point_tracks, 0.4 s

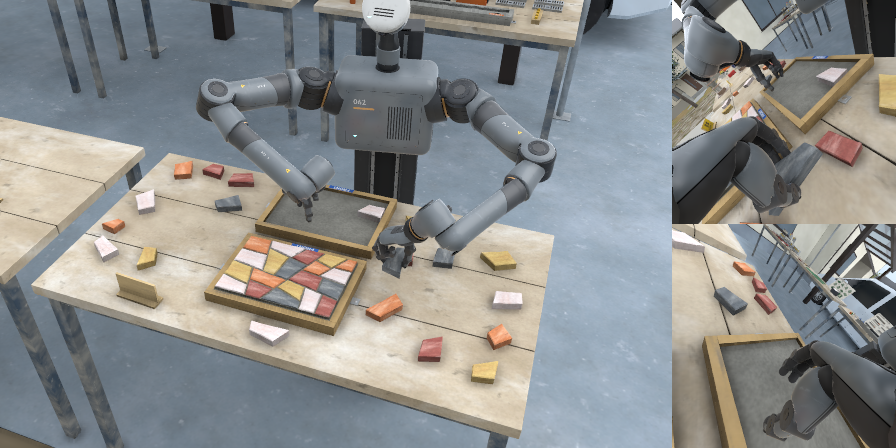R -88 -43 1890, 2 78 62, -26 -60 76, 59, tips 17 9 124, 27 84 125, 6 85 125, -13 40 66. L 154 92 1705, 1 78 63, 86 32 -41, 36, tips 17 -18 124, 26 -70 124, 6 -71 125, -14 -42 56. Base. Camera 1190, 0 -78 -63
0: (302.9, 174.0, 1.815)
1: (308.0, 216.3, 1.860)
2: (301.8, 200.4, 1.920)
3: (0.017, 0.009, 0.124)
4: (0.027, 0.084, 0.125)
5: (0.006, 0.085, 0.125)
6: (-0.013, 0.040, 0.066)
10: (395.7, 222.5, 1.629)
11: (403.2, 261.7, 1.694)
12: (384.2, 254.5, 1.716)
13: (0.017, -0.018, 0.124)
14: (0.026, -0.070, 0.124)
15: (0.006, -0.071, 0.125)
16: (-0.014, -0.042, 0.056)
base: (0.000, 0.000, 0.000)

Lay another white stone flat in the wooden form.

0: (270.0, 177.7, 1.801)
1: (279.3, 219.2, 1.850)
2: (266.1, 205.0, 1.903)
4: (0.027, 0.085, 0.125)
10: (382.5, 214.6, 1.654)
11: (386.6, 253.9, 1.718)
12: (375.6, 246.4, 1.742)
13: (0.018, -0.035, 0.121)
14: (0.025, -0.063, 0.123)
15: (0.006, -0.062, 0.122)
16: (-0.013, -0.042, 0.056)
base: (0.000, 0.000, 0.001)
